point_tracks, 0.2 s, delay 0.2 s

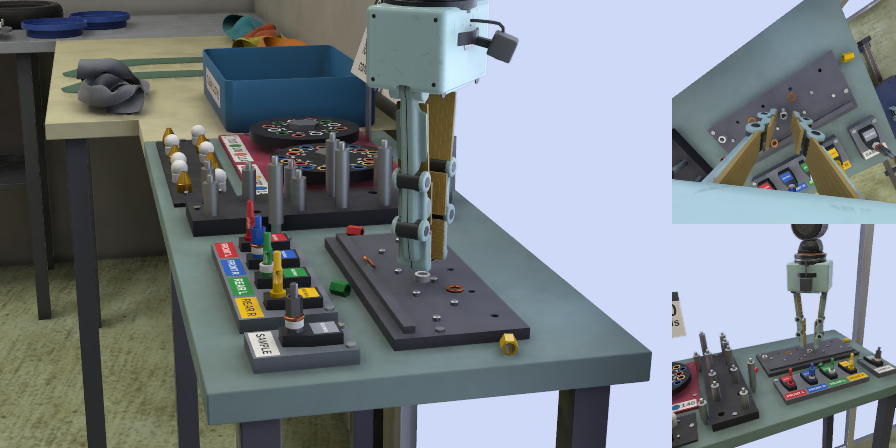R 89 17 1144, 0 96 30, -46 26 -85, 30. Camera 1208, 0 -96 -29
0: (425.4, 124.1, 1.108)
1: (431.6, 232.9, 1.165)
2: (412.3, 246.1, 1.123)

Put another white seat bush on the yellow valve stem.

0: (425.2, 135.7, 1.112)
1: (431.4, 243.7, 1.169)
2: (412.1, 257.3, 1.126)
